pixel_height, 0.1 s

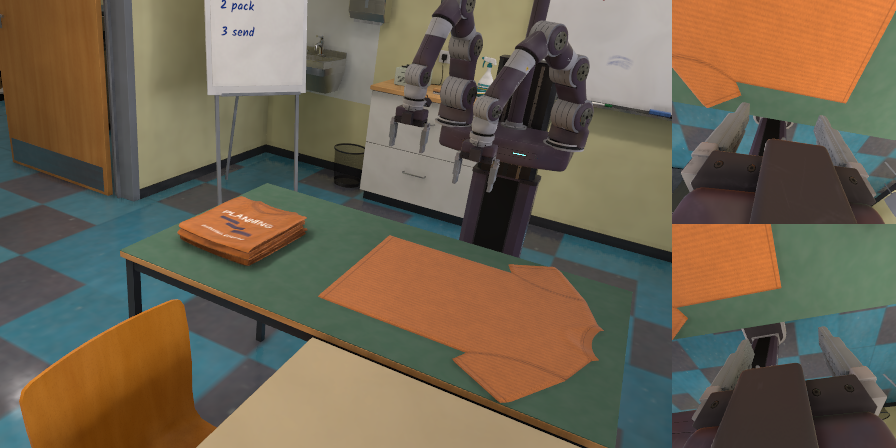R 283 506 1805, 0 100 0, -89 0 46, 94. L 463 546 1609, 0 100 0, -89 0 46, 94. Base. Camera 820, 4 41 91, 99 -10 0

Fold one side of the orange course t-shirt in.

R406144315500500500500 L472182274500500500500 B501466497
